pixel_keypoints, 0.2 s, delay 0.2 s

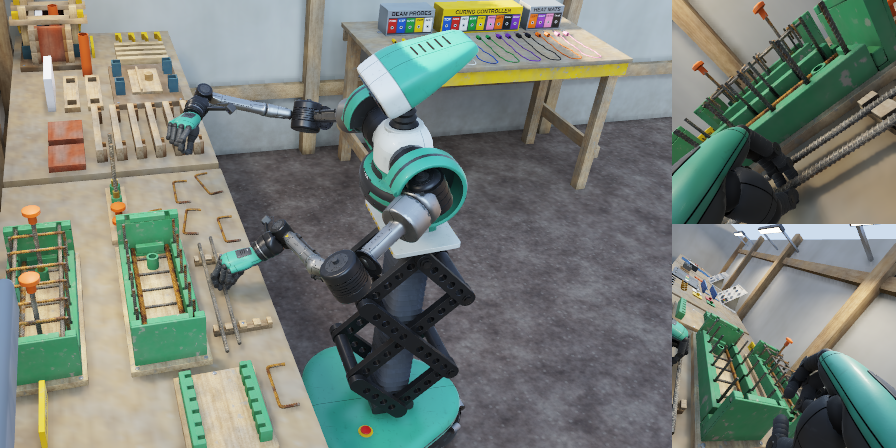R -439 -197 2135, -18 98 -2, -13 -4 -99, 9, tips 18 30 106, 18 64 108, 6 43 74, -10 40 66, -21 39 60. L -302 163 1999, -36 82 44, 88 15 45, 5, tips 15 -37 124, 24 -56 125, 6 -57 125, -10 -40 61, -20 -36 57. Base. Camera 1284, 7 -83 -55

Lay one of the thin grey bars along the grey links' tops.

R355336500350398498347396502t500500500i500500500m500500500r500500500l500500500 L397508480387564480382563482t502485495i498507497m499505498r500500500l501500500 B500500500
